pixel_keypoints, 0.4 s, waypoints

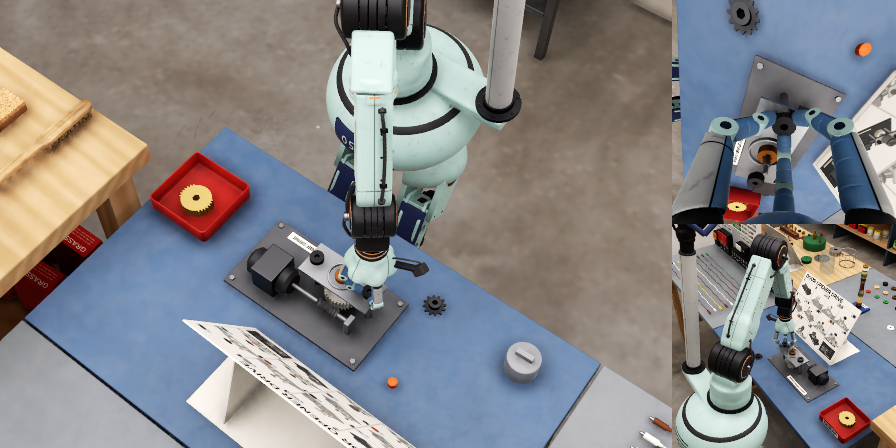R 62 124 1835, 0 55 84, -71 59 -39, 21, tips 0 -18 146, 16 10 146, -16 9 146. Base. Camera 1711, 0 -55 -84

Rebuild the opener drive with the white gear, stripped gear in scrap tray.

R535547500540595496526599503t500520489i476485484m523485485 B500500500
